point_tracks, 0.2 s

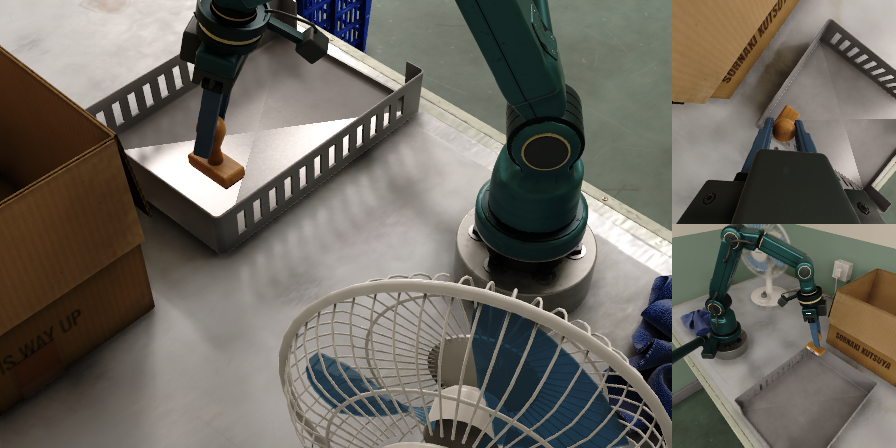R -133 -95 1098, -23 63 74, 23 -70 67, 29. Camera 1602, -2 -70 -72
0: (225.6, 47.0, 1.009)
1: (201.2, 148.5, 1.081)
2: (215.8, 118.3, 1.114)

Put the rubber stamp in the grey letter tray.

0: (226.6, 56.6, 1.017)
1: (206.8, 147.6, 1.099)
2: (212.7, 135.3, 1.113)
